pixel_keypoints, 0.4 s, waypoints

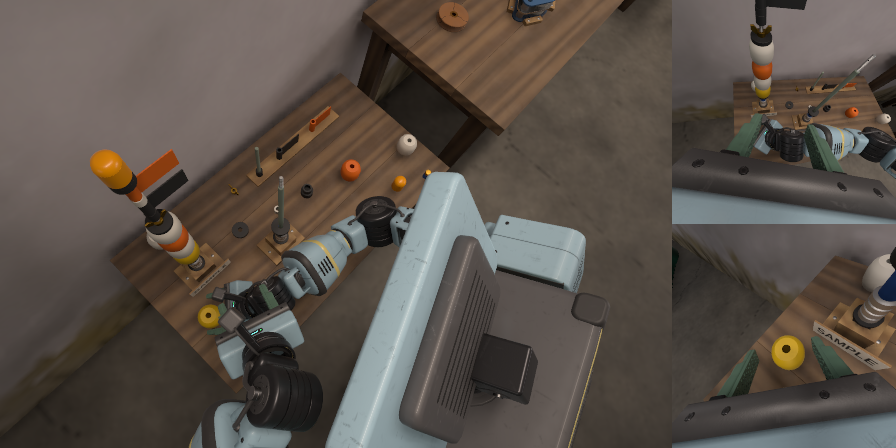R -294 214 957, -79 28 55, -12 -95 30, 74. L -148 127 650, -41 -39 82, 88 -40 25, 60. Base. Camera 1698, 13 -31 -94

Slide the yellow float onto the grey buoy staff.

R406624561376665557374609555 L428687501 B500500500
